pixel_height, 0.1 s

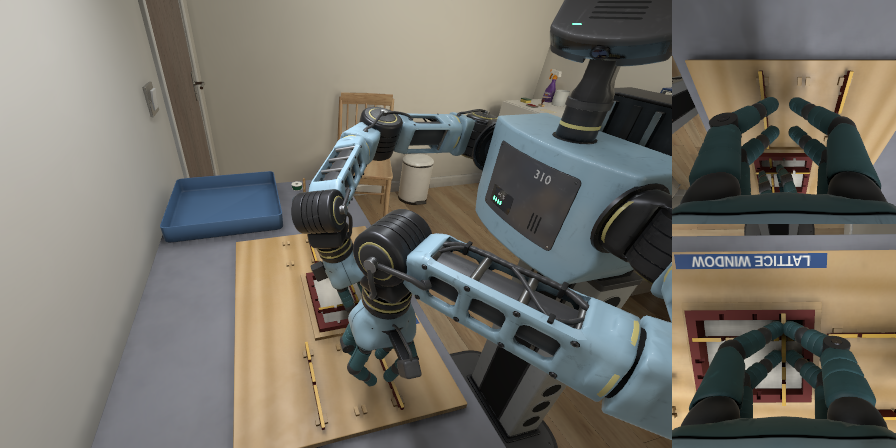R 51 470 453, 33 94 8, 24 0 -97, 0, tips 19 -7 130, 19 6 130, -19 8 131, -19 -9 131. L 66 437 292, 0 100 2, -97 0 -23, 10, tips 19 13 131, 19 -13 131, -19 -13 131, -19 13 131. Base. Camera 518, 1 55 84, 100 -2 0

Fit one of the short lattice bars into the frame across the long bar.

R358299048500500500501t500502500i500496499m500495498r500505498 L375363081500500500501t500501500i500500500m500500500r500500500 B500500500
